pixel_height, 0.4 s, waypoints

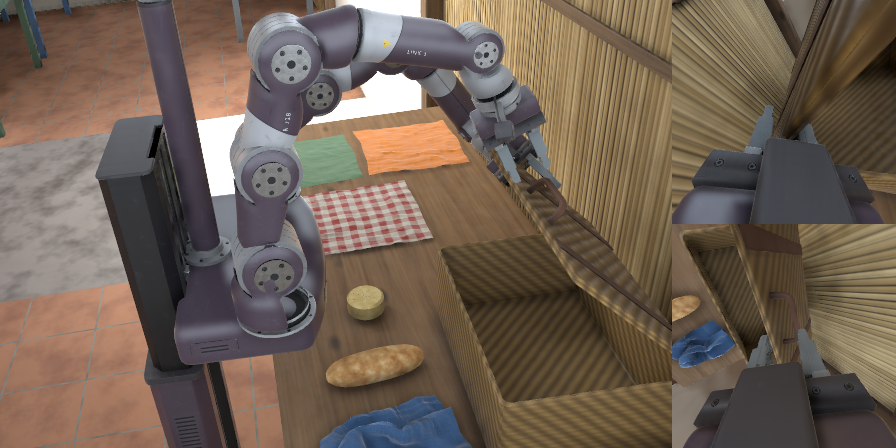R 263 546 976, 41 91 7, 91 -42 6, 39. L 357 716 1179, 49 26 -83, -71 67 -21, 30. Base. Camera 1011, -4 54 84, 100 8 0

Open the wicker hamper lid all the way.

R499175456506513504507 L548186299498500503499 B500500500
